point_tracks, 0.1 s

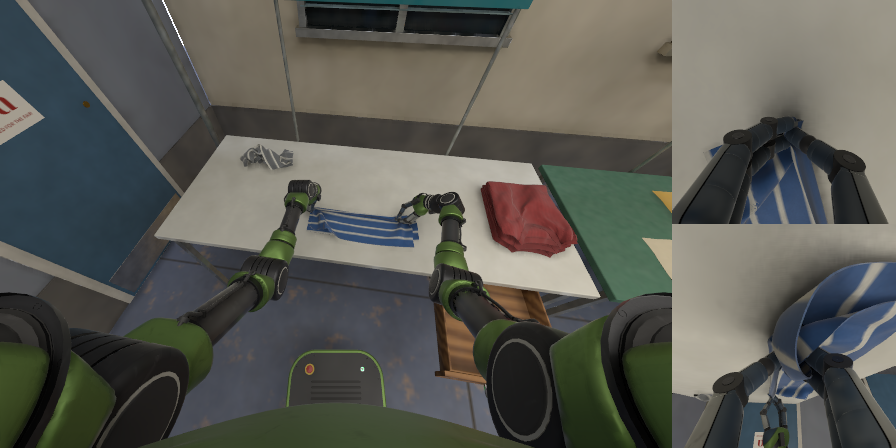R 281 -28 990, -57 44 70, 3 86 -51, 0, tips 0 -5 146, 12 7 147, -12 8 147. L -115 -75 1022, -13 43 89, 53 -73 43, 0, tips 0 10 143, 12 2 145, -12 2 145. Base. Head 0 55. Camera 1612, 0 -57 -82
0: (421.2, 203.0, 0.906)
1: (398.1, 214.7, 0.995)
2: (399.0, 218.5, 0.985)
3: (0.000, -0.005, 0.146)
4: (0.012, 0.007, 0.147)
5: (-0.012, 0.008, 0.147)
10: (310.8, 192.0, 0.915)
11: (311.1, 205.0, 1.026)
12: (308.6, 208.0, 1.018)
13: (0.000, 0.010, 0.143)
14: (0.012, 0.002, 0.145)
15: (-0.012, 0.002, 0.145)
base: (0.000, 0.000, 0.000)
head: (0.000, 0.960)

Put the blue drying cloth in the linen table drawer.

0: (421.3, 202.6, 0.907)
1: (398.5, 214.5, 0.997)
2: (399.3, 218.3, 0.986)
3: (0.000, 0.028, 0.122)
4: (0.012, -0.021, 0.131)
5: (-0.012, -0.019, 0.132)
10: (309.3, 191.0, 0.918)
11: (310.7, 204.8, 1.029)
12: (308.3, 207.9, 1.020)
13: (0.000, -0.017, 0.126)
14: (0.012, 0.024, 0.131)
15: (-0.012, 0.023, 0.131)
head: (-0.001, 0.957)
